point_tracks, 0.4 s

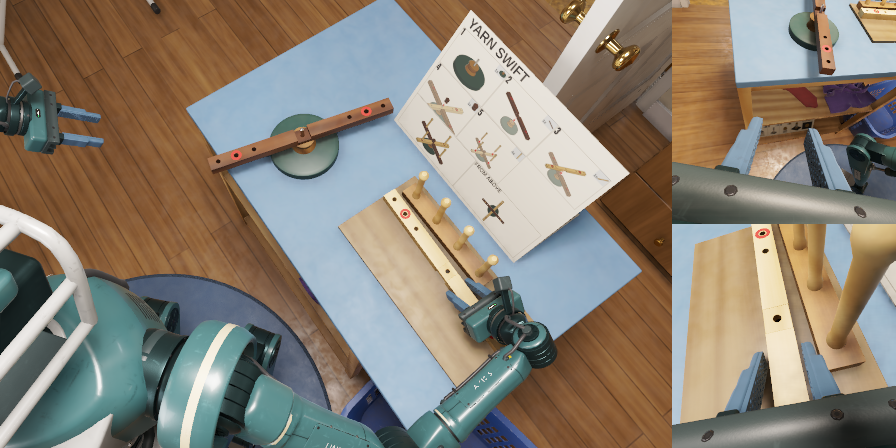R 255 136 1063, -39 -33 86, 84 -51 19, 38. L -479 -187 1039, 72 5 69, 25 92 -32, 45. Base. Camera 1074, 0 -34 -94
0: (499.2, 318.5, 0.960)
1: (449.0, 297.4, 1.058)
2: (471.7, 282.4, 1.068)
10: (25.1, 117.7, 0.956)
11: (95.1, 143.3, 1.029)
12: (91.8, 114.9, 1.049)
base: (0.000, 0.000, 0.000)

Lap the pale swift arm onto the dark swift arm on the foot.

0: (499.5, 318.3, 0.960)
1: (456.2, 292.7, 1.061)
2: (464.7, 287.0, 1.065)
10: (25.4, 117.7, 0.956)
11: (95.3, 143.3, 1.029)
12: (92.0, 114.9, 1.050)
